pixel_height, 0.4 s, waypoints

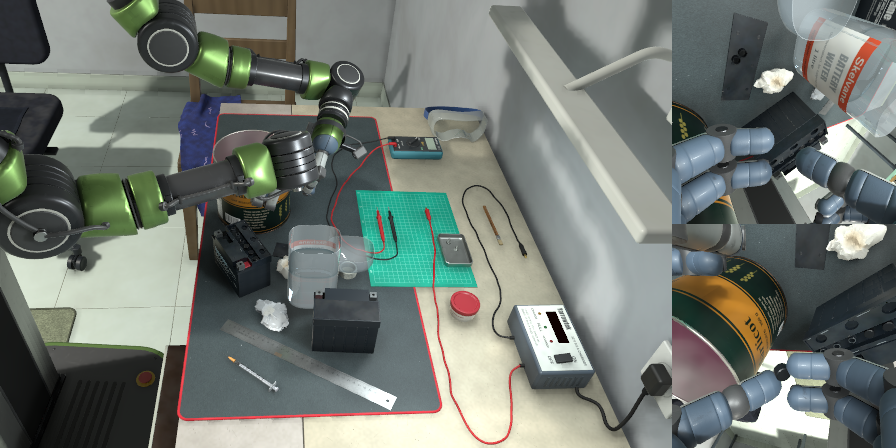R -86 691 838, -28 90 34, -6 33 -94, 3, tips 0 -10 129, 12 10 130, -12 9 130. L -7 719 868, -31 79 -53, 9 -53 -85, 14, tips 0 16 129, 12 -15 131, -12 -15 130. Base. Camera 862, 5 67 74, 100 -7 0

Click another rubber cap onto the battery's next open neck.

R245211138460499475498t500502499i500499500m500500500 L305207116521535473501t500500500i500501500m500500500 B500500500
